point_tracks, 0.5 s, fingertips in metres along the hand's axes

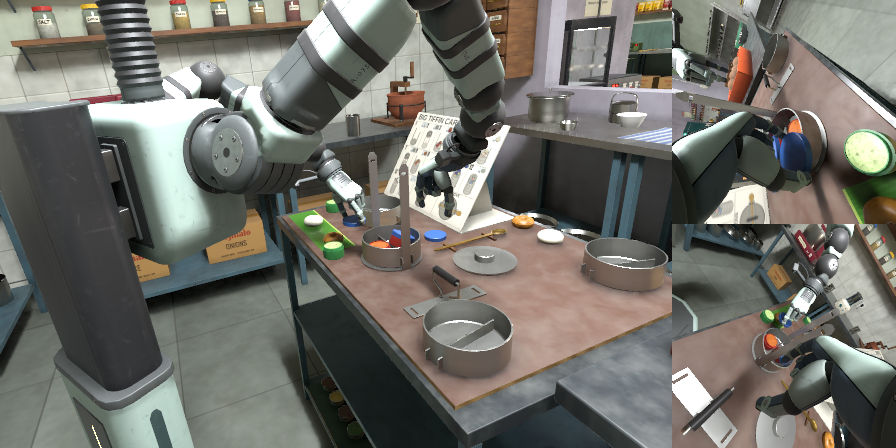R 188 -33 816, 9 93 37, -51 -28 81, 38, tips 12 4 104, 13 73 105, 6 36 62, -8 34 55. L 44 -13 1044, 30 81 50, -61 -24 75, 34, tips 12 -6 104, 13 -69 105, 5 -37 54, -8 -34 49. Base. Camera 1268, -9 -92 -37
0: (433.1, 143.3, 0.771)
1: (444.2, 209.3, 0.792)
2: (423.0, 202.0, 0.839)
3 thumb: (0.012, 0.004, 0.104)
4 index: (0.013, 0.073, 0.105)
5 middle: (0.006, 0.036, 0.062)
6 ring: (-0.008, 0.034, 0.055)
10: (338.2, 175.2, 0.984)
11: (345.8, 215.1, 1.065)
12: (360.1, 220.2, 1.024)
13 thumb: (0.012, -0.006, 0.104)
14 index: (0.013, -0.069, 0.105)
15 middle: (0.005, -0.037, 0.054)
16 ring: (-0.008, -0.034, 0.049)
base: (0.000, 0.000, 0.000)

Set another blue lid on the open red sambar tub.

0: (433.4, 143.4, 0.771)
1: (444.4, 209.5, 0.792)
2: (423.2, 202.2, 0.839)
3 thumb: (0.012, 0.005, 0.104)
10: (361.2, 188.3, 0.950)
11: (372.2, 229.6, 1.022)
12: (381.2, 234.7, 0.988)
13 thumb: (0.014, -0.023, 0.103)
14 index: (0.015, -0.050, 0.102)
15 middle: (0.005, -0.037, 0.053)
16 ring: (-0.008, -0.036, 0.047)
